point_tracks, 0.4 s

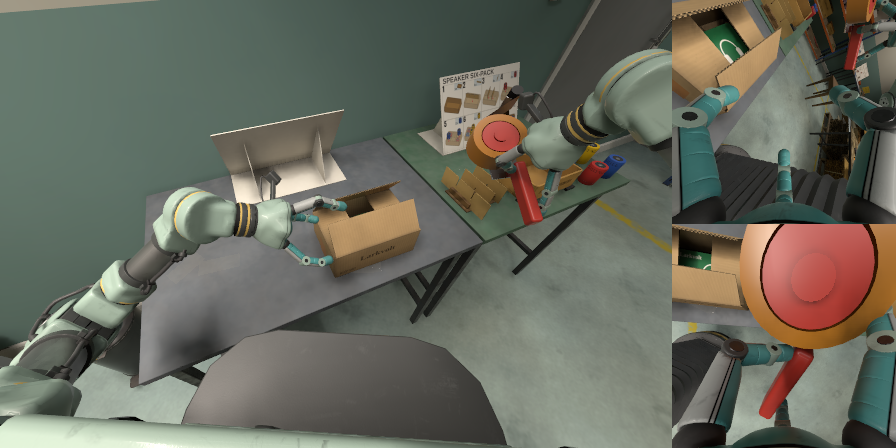R 362 -112 559, -11 23 97, 99 5 10, 119, tips 0 4 131, 81 46 141, -93 50 133. L -21 9 547, 84 10 53, 45 -67 -59, 111, tips 0 64 147, 55 -31 147, -55 -32 146. Base. Head 3 50. Camera 686, 0 -64 -77
0: (558.3, 139.6, 0.443)
1: (475.1, 167.8, 0.552)
2: (536.1, 172.5, 0.566)
3: (0.000, 0.004, 0.131)
4: (0.081, 0.046, 0.141)
5: (-0.093, 0.050, 0.133)
10: (268.2, 221.7, 0.483)
11: (339.3, 205.1, 0.508)
12: (312.3, 247.0, 0.585)
13: (0.000, 0.064, 0.147)
14: (0.055, -0.031, 0.147)
15: (-0.055, -0.032, 0.146)
base: (0.000, 0.000, 0.000)
head: (0.054, 0.872)

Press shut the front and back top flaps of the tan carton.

0: (558.3, 139.3, 0.443)
1: (475.0, 167.2, 0.552)
2: (535.8, 172.0, 0.566)
3: (0.000, 0.018, 0.115)
4: (0.078, 0.035, 0.145)
5: (-0.090, 0.040, 0.138)
10: (268.2, 221.4, 0.484)
11: (339.2, 204.9, 0.509)
12: (312.1, 246.8, 0.586)
14: (0.055, -0.032, 0.147)
15: (-0.056, -0.031, 0.146)
base: (-0.022, 0.041, -0.090)
